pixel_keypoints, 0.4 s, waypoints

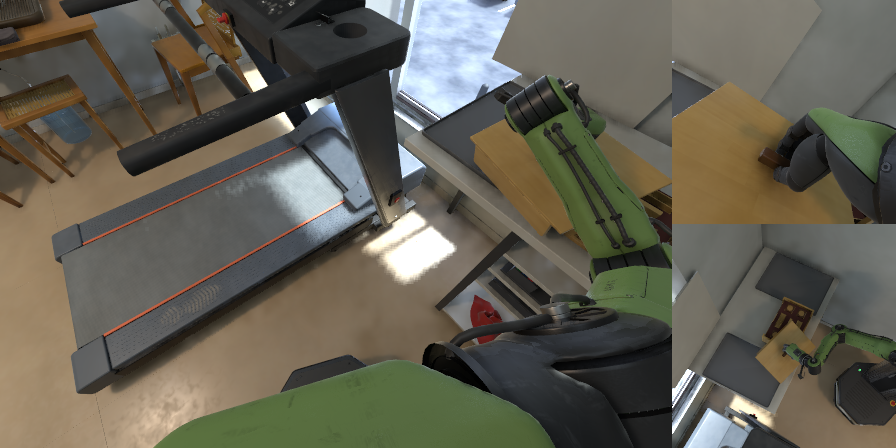R 468 -154 583, 35 43 83, 89 -42 -16, 10, tips 15 35 124, 24 60 125, 7 61 125, -10 43 56. Base. Camera 550, 0 -54 -84

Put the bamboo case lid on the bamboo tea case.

R760292496724372495734368499t504528488i498486494m499486493r500499501 B500500500
